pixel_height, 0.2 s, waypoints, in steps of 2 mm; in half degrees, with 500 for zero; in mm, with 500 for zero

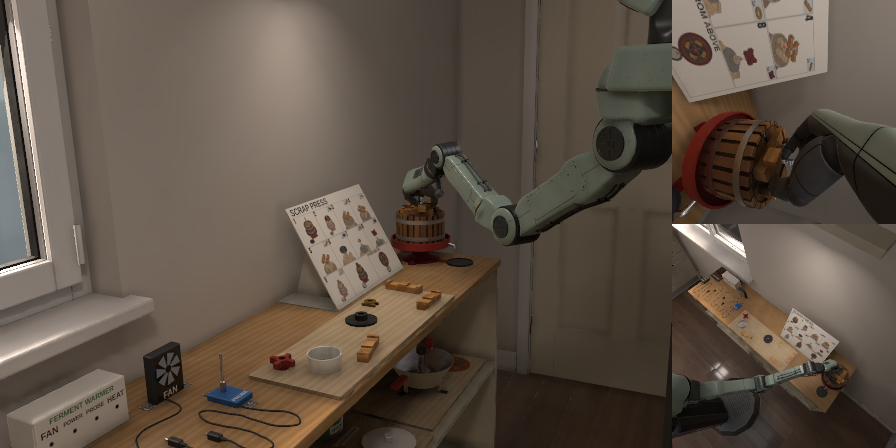R 269 412 2074, 34 70 63, -88 0 47, 20, tips 20 29 149, 20 83 150, 8 52 85, -13 49 77. Camera 1408, -1 22 98, 100 4 0

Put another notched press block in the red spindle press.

R423199504500500500501t500500500i500500500m500500503r500500503
